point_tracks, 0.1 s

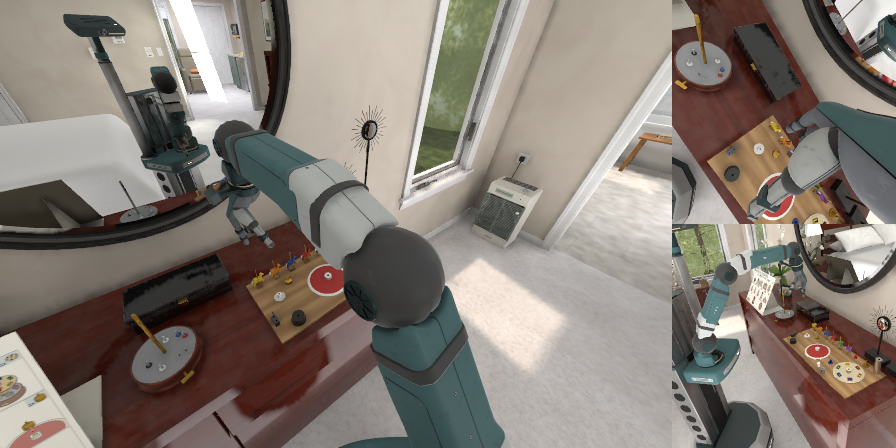R -188 42 585, 37 86 36, -71 0 71, 72, tips 15 -12 123, 16 105 124, 6 44 75. Base. Camera 675, 0 -80 -61
0: (229.1, 195.1, 0.542)
1: (265.3, 241.6, 0.553)
2: (246.7, 239.8, 0.618)
3: (0.015, -0.012, 0.123)
4: (0.016, 0.105, 0.124)
5: (0.006, 0.044, 0.075)
base: (0.000, 0.000, 0.000)

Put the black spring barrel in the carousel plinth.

0: (228.8, 195.1, 0.540)
1: (265.2, 241.7, 0.551)
2: (246.6, 239.9, 0.617)
4: (0.016, 0.106, 0.124)
5: (0.006, 0.044, 0.074)
base: (0.031, 0.000, 0.005)
